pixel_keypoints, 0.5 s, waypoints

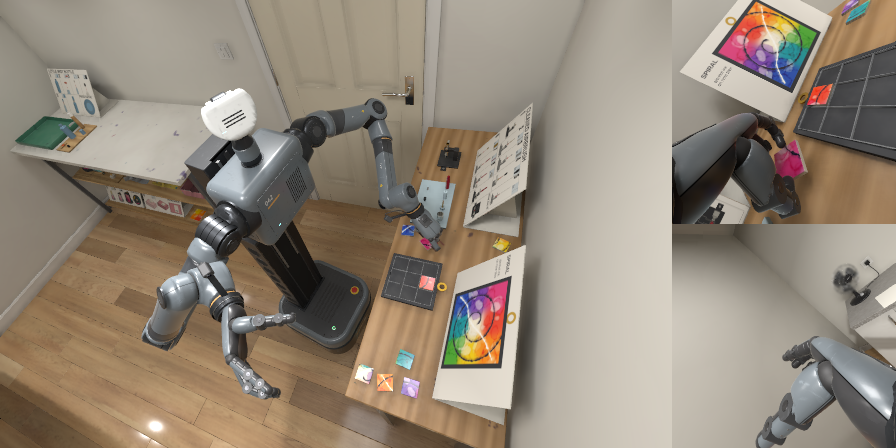R -98 220 559, 96 11 -26, -22 86 -46, 96, tips 17 -13 122, 29 106 123, 6 107 125, -18 107 121. L 345 64 1199, 36 47 80, -57 -57 59, 26, tips 17 -18 108, 26 -74 109, 6 -45 64, -13 -42 56. Base. Camera 1120, -19 -56 -81

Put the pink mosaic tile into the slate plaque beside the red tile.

R382669500 L589520475593541468595551474t501492498i500507498m500500500r500500500 B500500500
